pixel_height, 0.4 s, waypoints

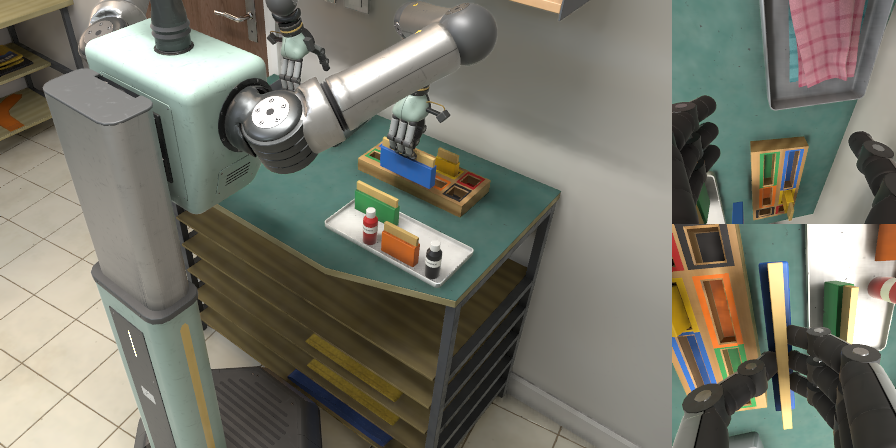R 164 855 1295, -5 100 -7, -65 -9 -76, 3, tips 0 -12 144, 23 9 146, 0 8 146, -23 8 146. L -73 819 1571, 26 96 9, 62 -24 75, 110, tips 0 65 145, 23 -62 147, 0 -63 146, -23 -63 147. Base. Camera 1016, 0 64 77, 100 1 0

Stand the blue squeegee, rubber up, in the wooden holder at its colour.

R397128143501499500497t500527484i500485493m500484493r500485493 L309079197500500500501t500500500i500500500m500500500r500501500 B500500500
